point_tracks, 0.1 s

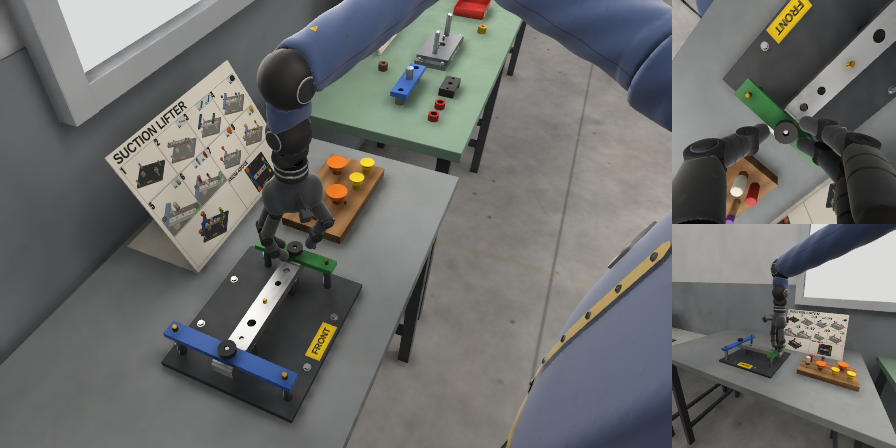R -80 39 1020, -1 71 70, -96 20 -22, 37, tips 0 -30 177, 15 29 178, -15 28 178. Base. Camera 856, 0 -71 -71
0: (292.1, 197.2, 0.936)
1: (308.7, 239.6, 1.026)
2: (280.9, 245.5, 1.014)
3: (0.000, -0.030, 0.177)
4: (0.015, 0.029, 0.178)
5: (-0.015, 0.028, 0.178)
base: (0.000, 0.000, 0.000)

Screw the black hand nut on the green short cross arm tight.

0: (291.8, 196.5, 0.938)
1: (306.2, 235.5, 1.035)
2: (283.2, 248.8, 1.008)
5: (-0.015, 0.029, 0.178)
